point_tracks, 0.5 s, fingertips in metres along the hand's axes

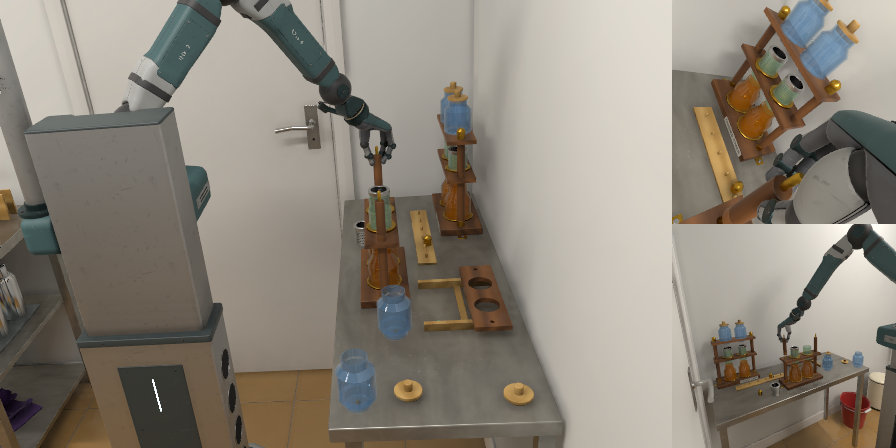R 106 -167 1608, 9 90 44, 86 -29 43, 13, tips 15 32 124, 24 62 126, 6 59 125. Base. Camera 847, -9 -90 -43
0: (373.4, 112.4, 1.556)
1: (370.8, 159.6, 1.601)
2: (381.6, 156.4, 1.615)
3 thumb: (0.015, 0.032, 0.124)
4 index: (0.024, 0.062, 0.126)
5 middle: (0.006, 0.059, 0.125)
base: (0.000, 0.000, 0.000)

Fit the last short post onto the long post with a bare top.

0: (374.1, 119.6, 1.558)
1: (373.6, 165.2, 1.611)
2: (380.3, 163.1, 1.618)
3 thumb: (0.017, 0.048, 0.119)
4 index: (0.022, 0.052, 0.123)
5 middle: (0.005, 0.053, 0.122)
base: (0.000, 0.000, -0.001)
